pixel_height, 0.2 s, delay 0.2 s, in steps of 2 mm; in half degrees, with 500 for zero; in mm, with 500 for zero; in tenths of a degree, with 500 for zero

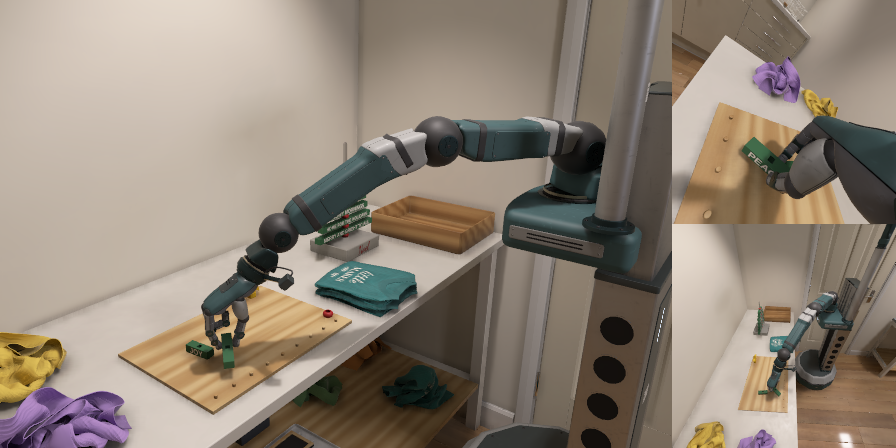R -213 568 935, -1 100 2, -94 0 -33, 7, tips 16 30 124, 15 61 125, 7 45 63. Base. Camera 1371, 0 33 94, 100 0 0

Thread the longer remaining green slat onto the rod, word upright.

R243308420501510495493t500511497i502489496m500500500 B500500500
